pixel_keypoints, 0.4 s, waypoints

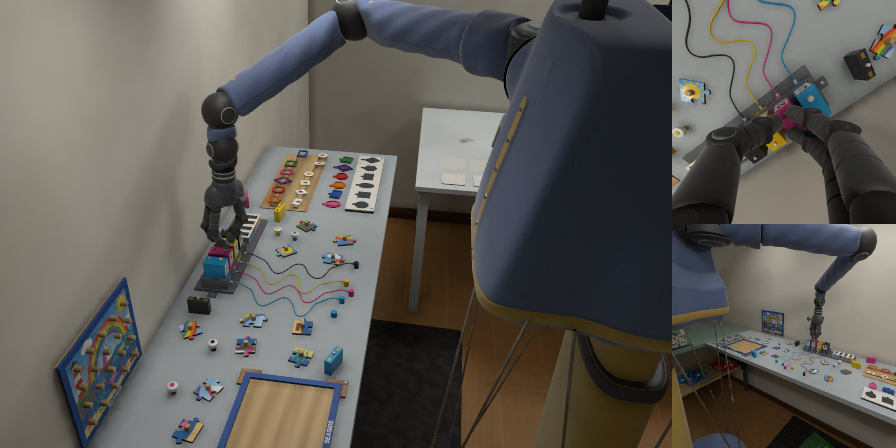R -296 37 1663, -5 87 50, -75 30 -59, 3, tips 0 -12 177, 15 12 178, -15 15 178. Base. Camera 1842, 1 -85 -53

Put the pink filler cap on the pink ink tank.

R390468504393524502389526505t500507497i500494498m500494498 B500500500
